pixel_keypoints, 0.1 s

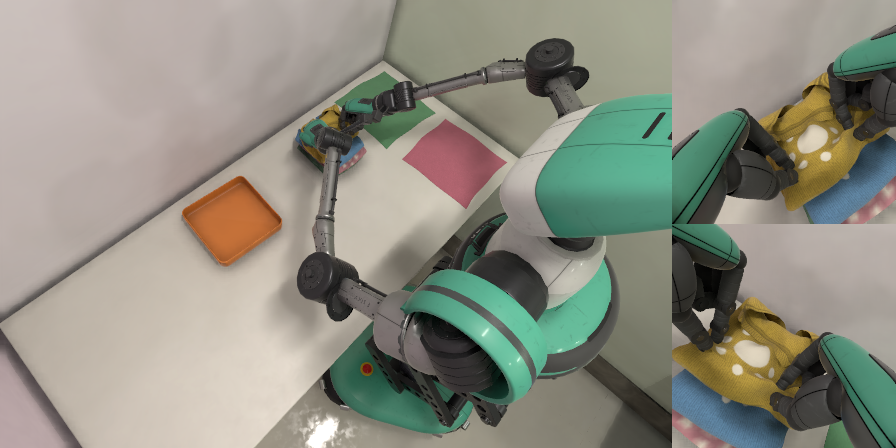R 32 -276 1179, -29 55 78, -79 -60 14, 0, tips 16 39 123, 16 55 124, 7 45 63, -11 43 56, -22 42 51. L -35 -225 1124, 7 28 96, 55 79 -27, 0, tips 15 -39 125, 16 -52 126, 7 -45 63, -10 -43 56, -22 -42 51. Base. Camera 992, 10 -46 -88

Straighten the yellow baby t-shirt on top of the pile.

R524310493513361493508355493t502527488i505474487m500500500r500500500l501499501 L482348499489385500485377500t504466483i507533482m500500500r500500500l501501501 B500500500
